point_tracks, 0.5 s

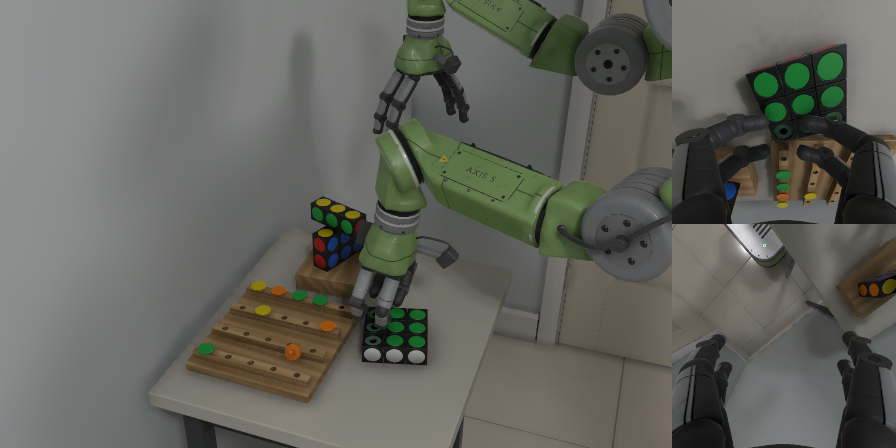R 144 -173 1345, 2 85 52, -87 27 -40, 126, tips 18 -74 147, 18 74 147, -18 74 147, -18 -74 147. L 62 124 1149, -12 83 54, -39 46 -80, 30, tips 18 24 130, 18 -23 131, -18 -23 130, -18 22 130. Base. Camera 1518, -2 -85 -52
0: (423.3, 50.7, 1.283)
1: (456.1, 110.7, 1.374)
2: (383.6, 129.3, 1.315)
3: (0.018, -0.074, 0.147)
4: (0.018, 0.074, 0.147)
5: (-0.018, 0.074, 0.147)
6: (-0.018, -0.074, 0.147)
10: (391.3, 240.4, 1.084)
11: (372.1, 319.0, 1.129)
12: (384.2, 299.9, 1.169)
13: (0.018, 0.024, 0.130)
14: (0.018, -0.023, 0.131)
15: (-0.018, -0.023, 0.130)
16: (-0.018, 0.022, 0.130)
base: (0.000, 0.000, 0.000)

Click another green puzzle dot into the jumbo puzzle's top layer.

0: (423.5, 50.6, 1.282)
1: (456.3, 110.6, 1.374)
2: (383.8, 129.2, 1.315)
10: (389.2, 251.9, 1.088)
11: (369.4, 330.7, 1.130)
12: (381.7, 311.8, 1.170)
13: (0.018, 0.023, 0.130)
15: (-0.018, -0.023, 0.131)
